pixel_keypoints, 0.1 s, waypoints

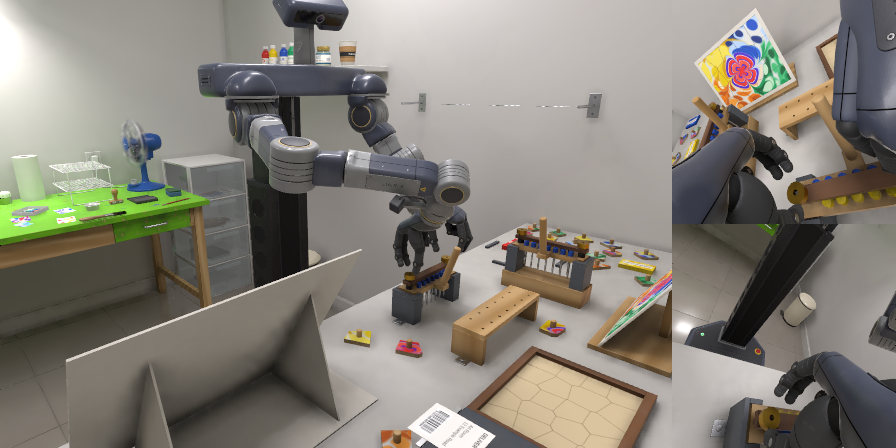R 166 91 980, 1 96 29, -36 -27 89, 35, tips 15 22 124, 24 72 125, 6 72 125, -10 40 66, -21 39 60. L 273 61 1075, 1 96 29, -87 -13 47, 35, tips 15 -22 124, 23 -72 125, 6 -72 125, -10 -40 66, -21 -39 60. Base. Camera 509, -1 -96 -29

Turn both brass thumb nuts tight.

R574489504578571506567560500t500503500i499498500m500498500r500500500l500501500 L612471503599539501618543504t500498500i500500500m500500500r500500499l501500500 B500500500
